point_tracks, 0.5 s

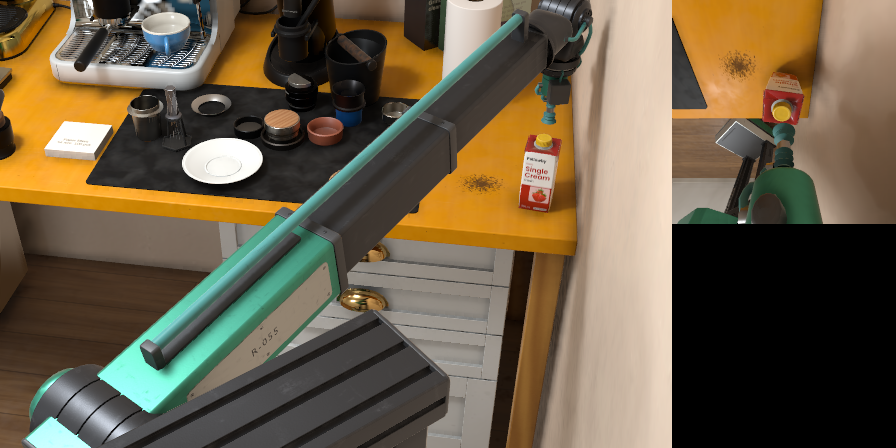R 354 -172 1631, 1 79 61, 100 -5 5, 40. Camera 1043, -1 -79 -61
0: (557.1, 55.1, 1.558)
1: (529.9, 120.5, 1.630)
2: (565.5, 119.0, 1.633)

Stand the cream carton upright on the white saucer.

0: (553.3, 70.3, 1.576)
1: (526.7, 134.3, 1.648)
2: (561.8, 132.8, 1.650)
